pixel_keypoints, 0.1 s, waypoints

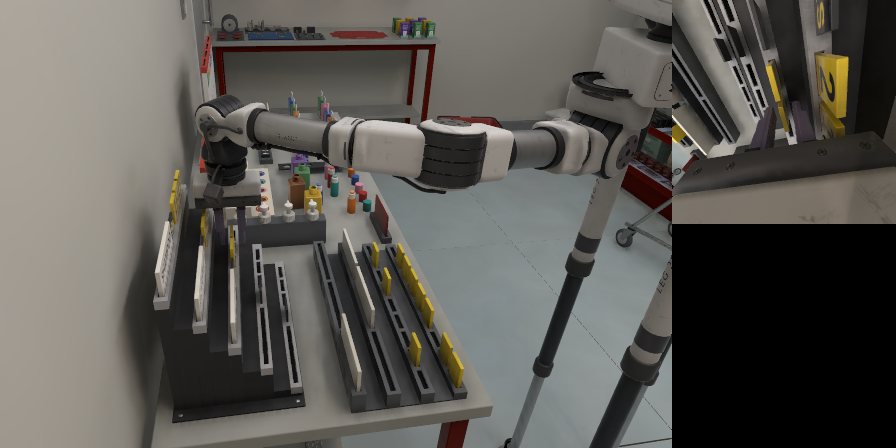R -190 23 940, -3 85 52, -99 6 -16, 24. Base. Camera 656, 3 -86 -52

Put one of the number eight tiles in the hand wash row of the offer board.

R390413488407502489383504489 B500500500
